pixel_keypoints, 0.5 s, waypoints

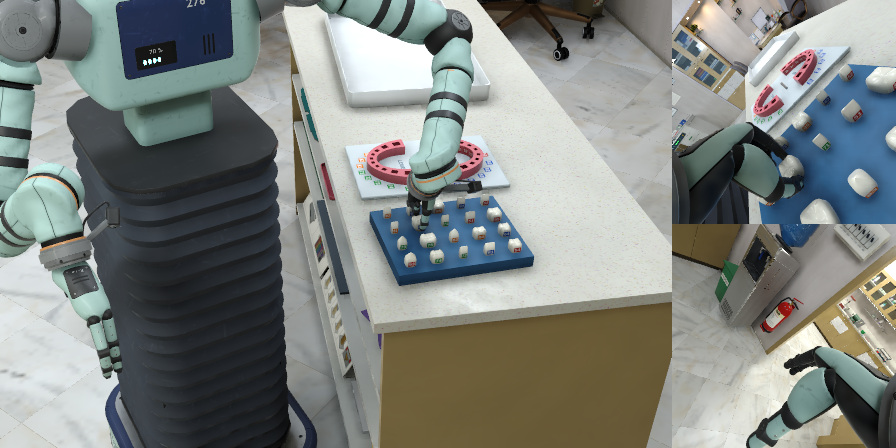R -307 157 1171, 0 82 57, 48 50 -72, 81, tips 13 -10 103, 18 89 104, 3 90 105. L 158 -7 1692, 0 82 57, 23 55 -80, 13, tips 13 -22 104, 13 -59 105, 5 -37 62. Base. Camera 999, 0 -82 -57

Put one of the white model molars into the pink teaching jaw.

R252570500256645500278713500 L588376488587463491583455485t500495499i500505499m500500495 B500500499
